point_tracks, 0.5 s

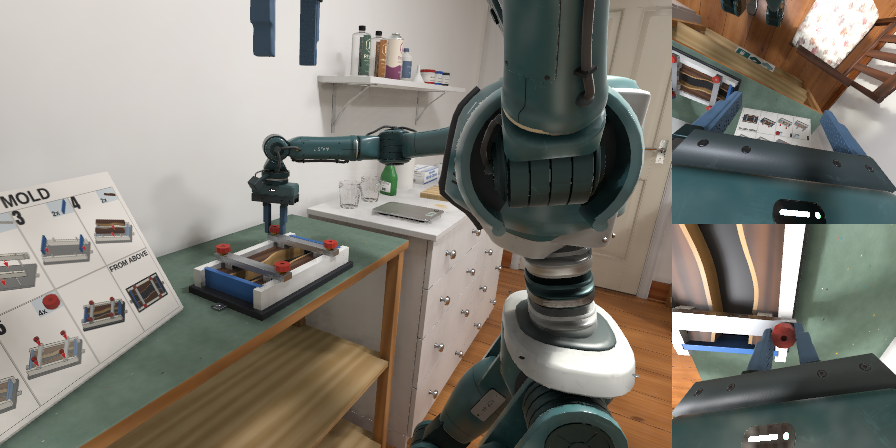R -157 12 1118, -5 96 29, -97 -11 21, 29. L -53 -194 482, -4 96 28, -30 26 -92, 110. Base. Camera 1262, 4 -96 -28
0: (274.5, 182.0, 1.084)
1: (283.2, 228.7, 1.113)
2: (265.4, 226.6, 1.124)
10: (289.1, -75.2, 0.447)
11: (261.1, 41.8, 0.422)
12: (308.5, 54.9, 0.541)
base: (0.000, 0.000, 0.000)

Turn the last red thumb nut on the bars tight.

0: (274.1, 181.7, 1.082)
1: (274.1, 229.8, 1.098)
2: (273.2, 225.2, 1.135)
10: (289.0, -75.2, 0.447)
11: (261.0, 41.9, 0.422)
12: (308.4, 54.9, 0.541)
